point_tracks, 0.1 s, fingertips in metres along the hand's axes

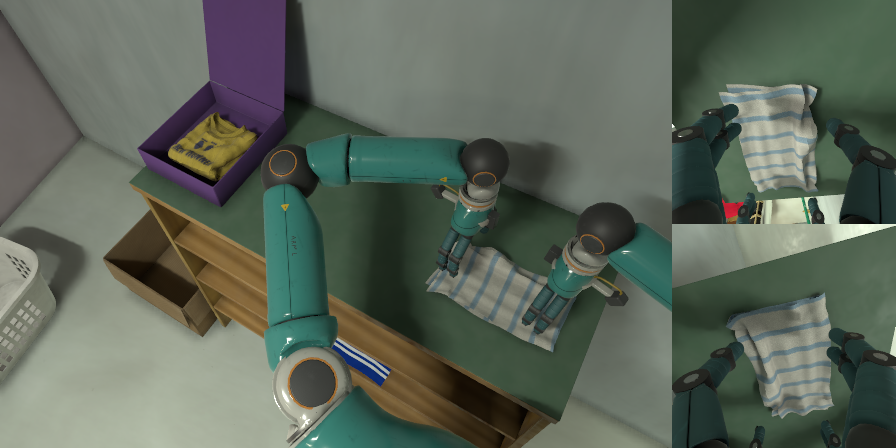R 374 131 907, 4 53 85, -67 64 -37, 95, tips 0 -55 147, 12 57 148, -12 57 148. L 244 42 973, 9 57 82, 68 -64 37, 97, tips 0 57 146, 12 -58 147, -12 -57 147. Base. Camera 1758, -6 -55 -83
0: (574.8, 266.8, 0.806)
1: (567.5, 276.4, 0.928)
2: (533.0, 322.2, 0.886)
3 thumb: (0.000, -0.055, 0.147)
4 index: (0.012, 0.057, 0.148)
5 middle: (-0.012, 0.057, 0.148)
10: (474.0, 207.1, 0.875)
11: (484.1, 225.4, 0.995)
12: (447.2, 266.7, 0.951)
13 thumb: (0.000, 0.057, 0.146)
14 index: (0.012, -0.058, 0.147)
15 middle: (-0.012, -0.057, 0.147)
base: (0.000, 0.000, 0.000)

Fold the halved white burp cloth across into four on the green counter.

0: (570.3, 270.6, 0.795)
1: (567.5, 281.5, 0.916)
2: (523.7, 323.3, 0.879)
3 thumb: (0.000, -0.056, 0.145)
4 index: (0.012, 0.058, 0.147)
5 middle: (-0.012, 0.057, 0.147)
10: (480.5, 201.0, 0.873)
11: (492.7, 223.3, 0.988)
12: (450.9, 258.7, 0.953)
13 thumb: (0.000, 0.053, 0.146)
14 index: (0.012, -0.055, 0.147)
15 middle: (-0.012, -0.054, 0.147)
